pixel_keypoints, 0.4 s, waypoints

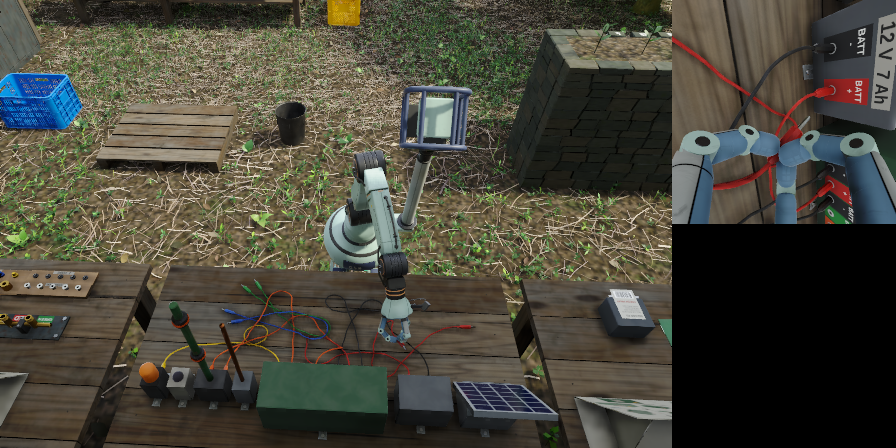R 199 370 1393, 10 98 18, -60 20 -77, 5, tips 0 -13 133, 4 2 126, -10 8 133. Base. Camera 1359, 0 -67 -74

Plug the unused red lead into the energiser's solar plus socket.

R551640492547693487544695493t500508494i500500502m509491491 B500500500
